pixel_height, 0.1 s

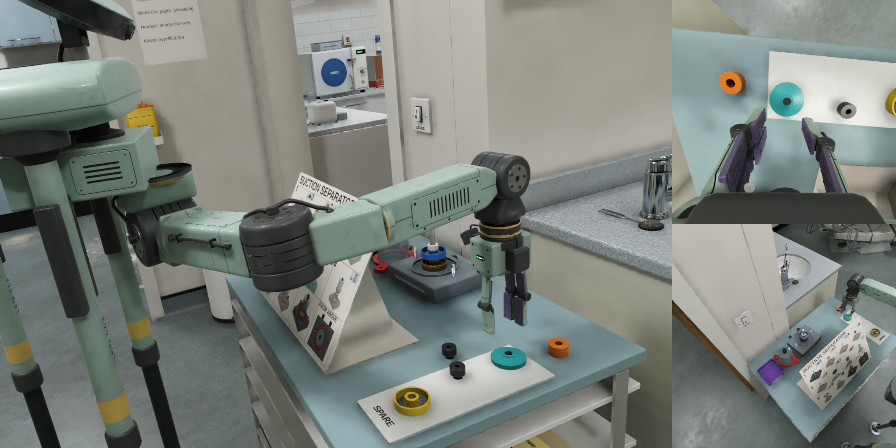R 225 468 820, 0 100 1, -89 0 -47, 46. Base. Camera 547, -4 32 95, 99 12 0

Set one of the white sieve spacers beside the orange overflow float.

R490289112500500500489 B500500500
